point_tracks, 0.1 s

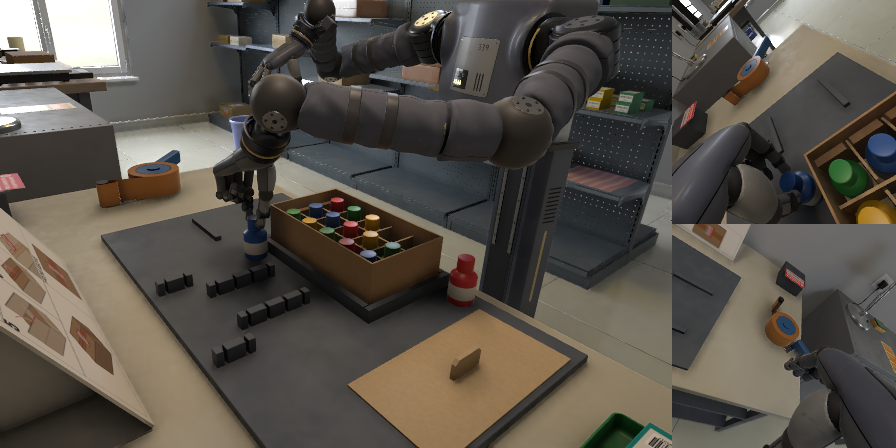R -132 -292 1120, -3 91 41, -91 15 -38, 96, tips 15 -12 123, 21 106 124, 4 106 125, -13 107 122, -28 104 102. L -131 -13 760, -3 91 41, 62 34 -71, 10, tips 15 -29 124, 15 -64 126, 6 -44 75, -10 -40 66, -21 -39 59. Base. Camera 386, 3 -91 -41
0: (278.2, 45.1, 1.071)
1: (302.4, 98.2, 1.142)
2: (255.4, 100.4, 1.097)
3: (0.015, -0.012, 0.123)
4: (0.021, 0.106, 0.124)
5: (0.004, 0.106, 0.125)
6: (-0.013, 0.107, 0.122)
7: (-0.028, 0.104, 0.102)
10: (250.4, 141.7, 0.712)
11: (258.1, 218.2, 0.750)
12: (248.9, 212.2, 0.771)
13: (0.015, -0.029, 0.124)
14: (0.015, -0.064, 0.126)
15: (0.006, -0.044, 0.075)
16: (-0.010, -0.040, 0.066)
17: (-0.021, -0.039, 0.059)
base: (0.000, 0.000, 0.000)

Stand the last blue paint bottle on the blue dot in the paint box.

0: (278.0, 45.2, 1.071)
1: (302.3, 98.2, 1.142)
2: (255.2, 100.5, 1.097)
10: (250.0, 135.9, 0.708)
11: (256.3, 212.1, 0.750)
12: (250.0, 208.2, 0.764)
13: (0.016, -0.040, 0.121)
14: (0.017, -0.053, 0.122)
15: (0.006, -0.044, 0.072)
16: (-0.010, -0.040, 0.063)
17: (-0.021, -0.039, 0.057)
